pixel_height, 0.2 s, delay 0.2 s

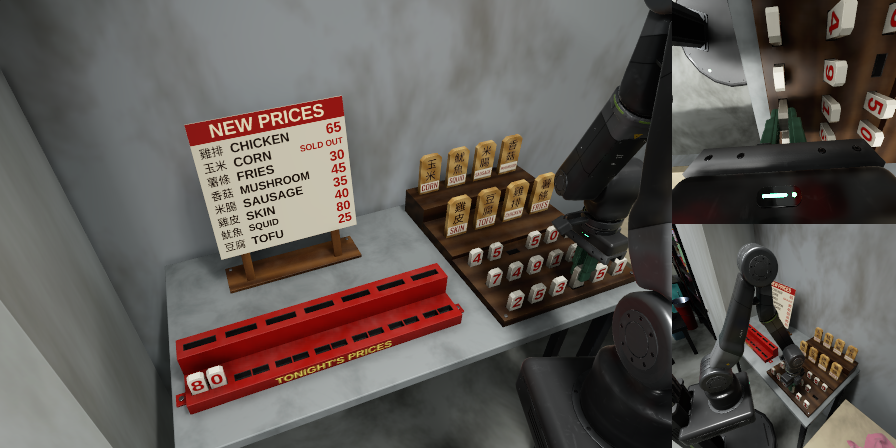R 471 657 656, 0 100 -1, -33 1 94, 11. Base. Camera 685, -3 61 79, 100 5 0

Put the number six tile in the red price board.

R577253088500500500489 B500500500
